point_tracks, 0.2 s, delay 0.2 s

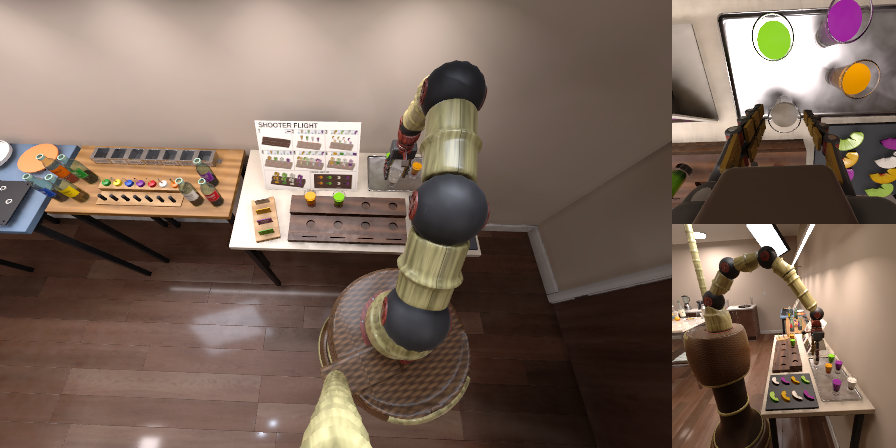R 256 -218 1134, 0 43 90, 100 3 -1, 64. Camera 1020, 0 -43 -90
0: (400.6, 153.9, 1.026)
1: (384.5, 172.3, 1.134)
2: (403.9, 172.8, 1.134)

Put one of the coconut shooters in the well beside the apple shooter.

0: (400.6, 154.3, 1.027)
1: (386.7, 172.7, 1.136)
2: (401.8, 173.1, 1.135)
